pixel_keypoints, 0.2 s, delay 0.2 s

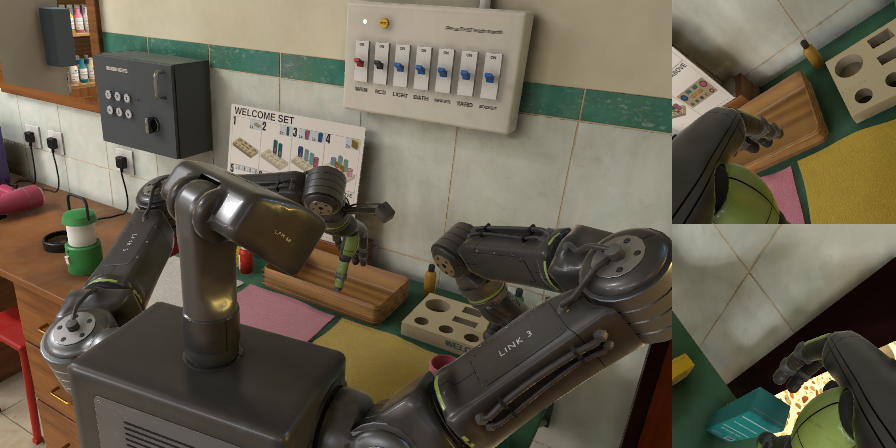R 276 223 909, -4 93 38, 99 10 -14, 45, tips 15 17 125, 24 77 125, 6 77 125, -10 40 66, -21 39 60. L 27 92 1111, -4 92 38, -38 34 -86, 96, tips 15 12 123, 21 -106 124, 4 -106 125, -13 -107 122, -28 -104 102. Base. Camera 1559, 4 -92 -39

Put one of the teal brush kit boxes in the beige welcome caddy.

R685630511653724511691732511t499500500i500499500m500499500r500500499l500500499 L516483500
